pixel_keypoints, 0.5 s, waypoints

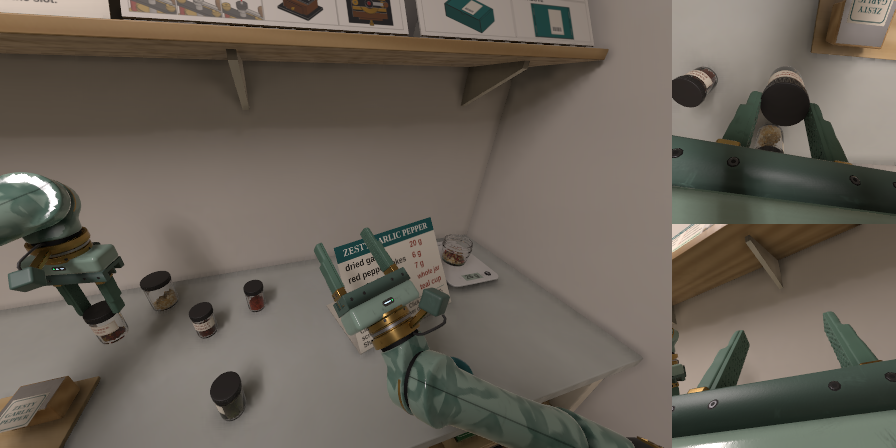R 15 32 387, -46 -80 38, 85 -26 47, 78. L -438 153 453, -1 88 47, -99 5 -11, 46. Base. Camera 508, 0 -88 -48

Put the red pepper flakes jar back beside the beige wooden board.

R548635500 L227553583239633556275618588 B500500500
